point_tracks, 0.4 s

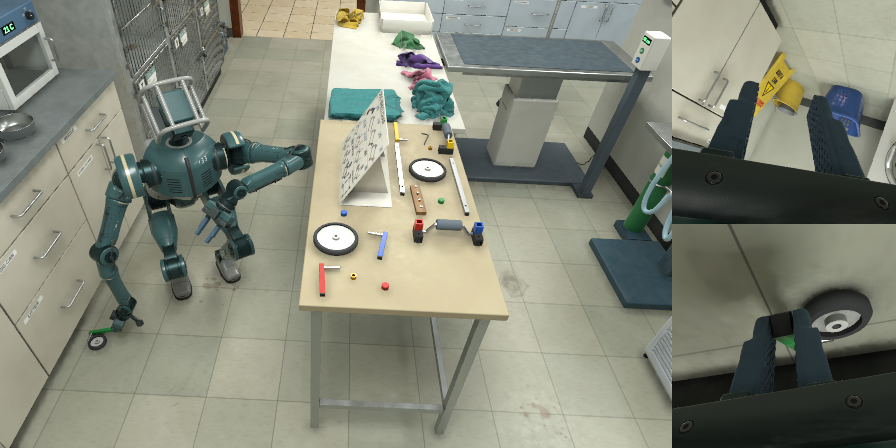R -1014 479 2151, -52 61 60, -4 68 -73, 15. L -481 44 1689, -59 81 1, 79 57 -22, 38. Base. Camera 1882, 4 -75 -66
0: (121.7, 313.9, 2.079)
1: (116.7, 323.5, 2.164)
2: (113.8, 330.0, 2.138)
10: (221.7, 208.2, 1.687)
11: (208.3, 239.7, 1.683)
12: (196.6, 230.4, 1.696)
base: (0.000, 0.000, 0.000)

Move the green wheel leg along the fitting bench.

0: (124.3, 314.6, 2.077)
1: (118.6, 325.5, 2.156)
2: (116.9, 329.2, 2.142)
